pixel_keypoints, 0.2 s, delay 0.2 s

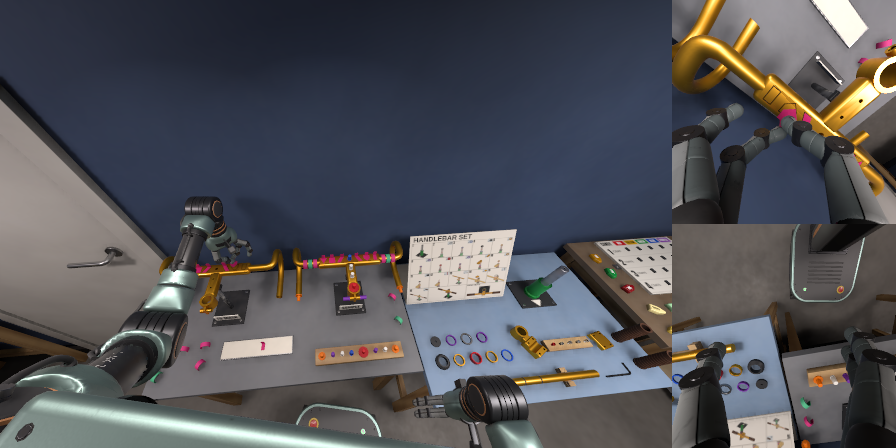R 285 479 577, -2 69 72, -100 -5 2, 126, tips 0 -75 146, 12 74 147, -12 74 147. L -356 123 776, 0 70 71, -73 49 -48, 16, tips 0 5 144, 12 -52 147, -12 -4 143. Base. Head 6 47. Camera 1693, 0 -68 -73

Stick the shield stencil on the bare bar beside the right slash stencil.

R629768501i500500500m500500500 L385520517394558514402552508t500498499i500500500m500504498 B500500500
